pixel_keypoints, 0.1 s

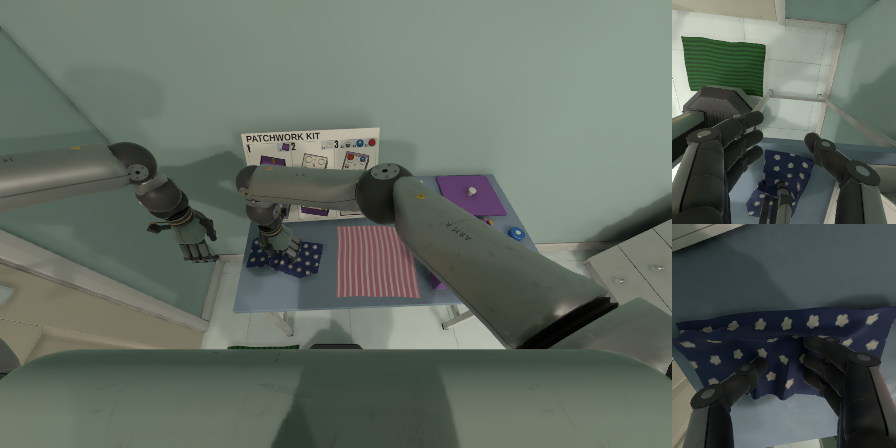R -171 94 742, 1 56 83, 99 10 -8, 40, tips 0 -28 144, 23 31 146, 0 30 146, -23 30 146. L -370 67 675, 0 56 83, -6 -83 56, 47, tips 0 33 145, 23 -31 147, 0 -32 146, -23 -32 147. Base. Head 0 56. Camera 1467, 0 -56 -83

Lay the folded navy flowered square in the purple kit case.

R439514505439542504454545505t500503500i500497500m500497500r500497500 L352498501377516504371550497t500500500i500501500m500501500r500501500 B500500500
